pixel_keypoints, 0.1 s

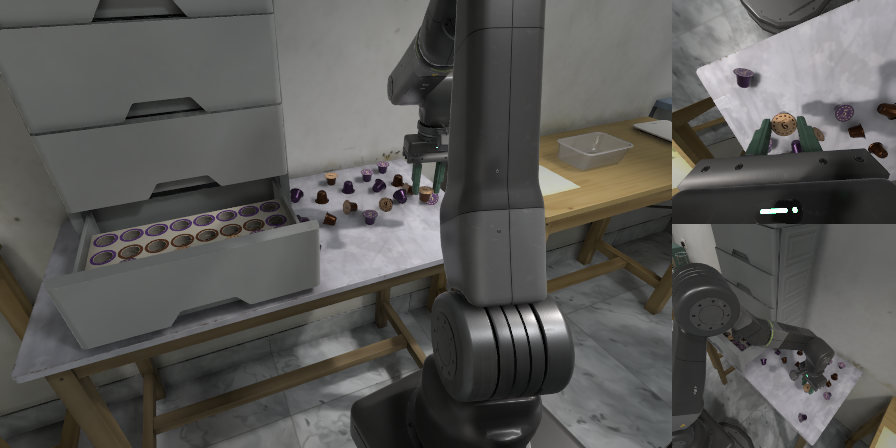R 202 -82 881, 1 82 57, -99 7 -9, 37. Base. Camera 536, -1 -82 -57

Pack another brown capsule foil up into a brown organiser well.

R575357449580436453558438453 B500500500
